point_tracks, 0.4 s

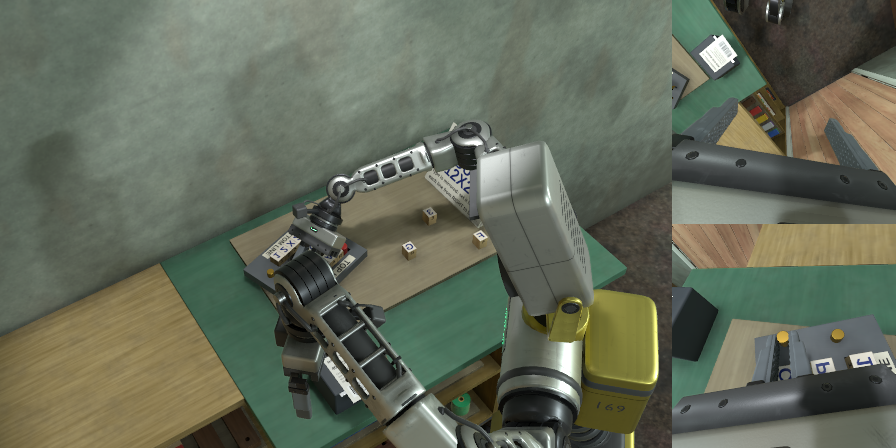R -84 109 1768, -46 89 9, -78 -44 45, 14. L -30 211 1172, 4 67 74, -23 73 -65, 110. Base. Camera 1453, -4 -67 -74
0: (321.1, 224.5, 1.758)
1: (301.4, 278.1, 1.761)
2: (289.5, 270.7, 1.776)
10: (308.3, 322.8, 1.083)
11: (302.1, 412.9, 1.129)
12: (324.5, 335.1, 1.214)
base: (0.000, 0.000, 0.000)

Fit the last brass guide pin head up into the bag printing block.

0: (318.1, 224.7, 1.767)
1: (296.1, 276.6, 1.772)
2: (288.9, 272.1, 1.781)
10: (308.4, 322.9, 1.083)
11: (302.2, 413.0, 1.129)
12: (324.6, 335.1, 1.214)
